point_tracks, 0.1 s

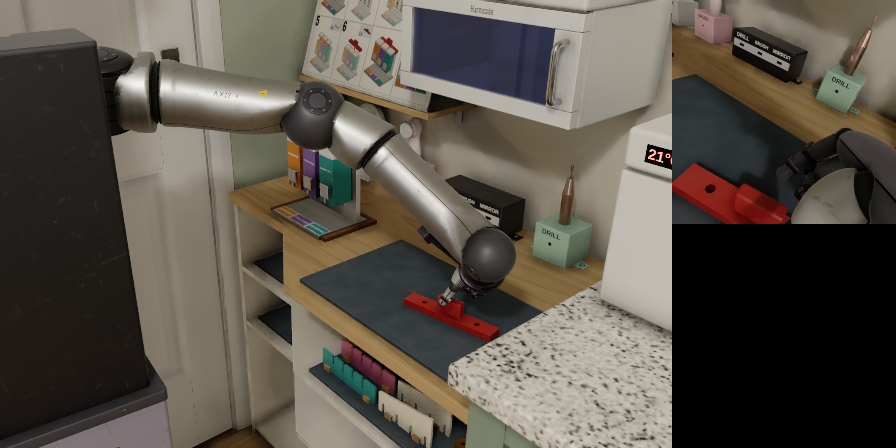R 187 109 1073, -38 62 69, 67 -32 67, 28, tips 13 11 105, 13 67 105, 5 36 62, -8 33 56. Base. Camera 1365, -1 -90 -43
0: (495.7, 246.9, 0.991)
1: (445.4, 298.3, 1.057)
2: (462.4, 286.4, 1.089)
3: (0.013, 0.011, 0.105)
4: (0.013, 0.067, 0.105)
5: (0.005, 0.036, 0.062)
6: (-0.008, 0.033, 0.056)
base: (0.000, 0.000, 0.000)

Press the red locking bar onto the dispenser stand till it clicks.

0: (495.1, 249.3, 0.997)
1: (446.3, 299.3, 1.066)
2: (460.8, 289.3, 1.093)
3: (0.013, 0.015, 0.105)
4: (0.013, 0.061, 0.105)
5: (0.004, 0.036, 0.062)
6: (-0.008, 0.034, 0.056)
